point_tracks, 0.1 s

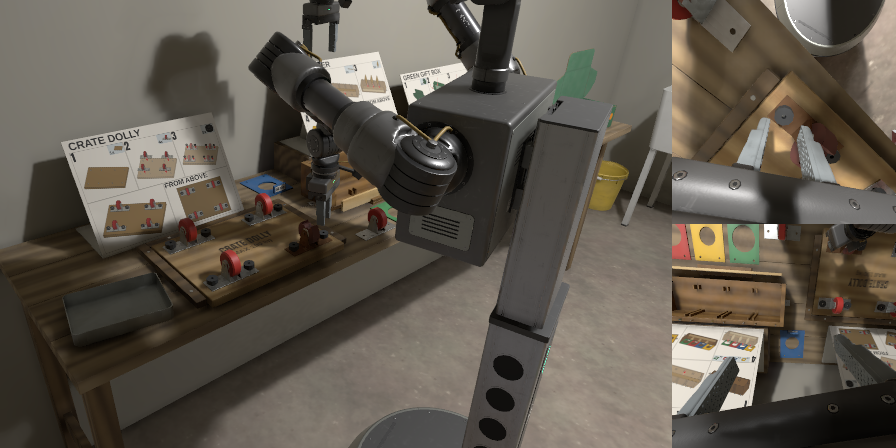R -41 -467 1445, -4 87 48, -52 40 -76, 110. L -32 -18 1403, -4 88 48, -31 45 -84, 33. Base. Camera 751, 4 -87 -48
0: (320.7, 1.6, 1.387)
1: (332.2, 45.9, 1.495)
2: (306.2, 53.2, 1.396)
10: (323.8, 173.7, 1.345)
11: (319.2, 220.4, 1.381)
12: (326.0, 211.6, 1.425)
base: (0.000, 0.000, 0.000)

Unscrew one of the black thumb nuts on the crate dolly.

0: (320.8, 1.6, 1.388)
1: (332.3, 46.0, 1.495)
2: (306.3, 53.2, 1.396)
10: (323.9, 185.5, 1.361)
11: (319.3, 231.4, 1.396)
12: (326.0, 222.3, 1.441)
